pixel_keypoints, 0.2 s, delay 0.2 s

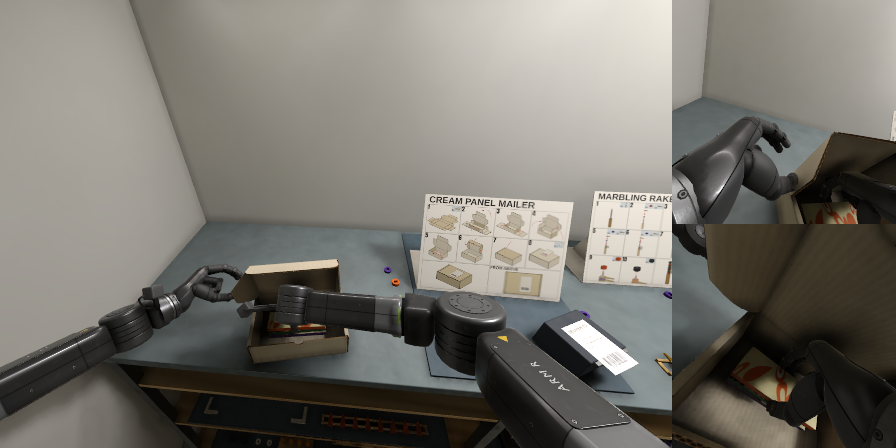R -109 256 697, -1 81 58, -12 -58 81, 44, tips 17 15 124, 24 75 125, 6 74 124, -10 43 56, -22 42 50. L -255 155 654, 82 22 53, 23 71 -66, 39, tips 14 -21 124, 24 -74 125, 6 -75 125, -10 -40 66, -22 -39 60. Base. Head 0 35. Camera 650, 0 -82 -57

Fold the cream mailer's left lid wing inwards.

R456599508460655515460632498t502545484i498478494m499480493r500500500l500500500 L359579491411605484411568498t503510501i500497500m500498500r500500500l500500500 B500500500
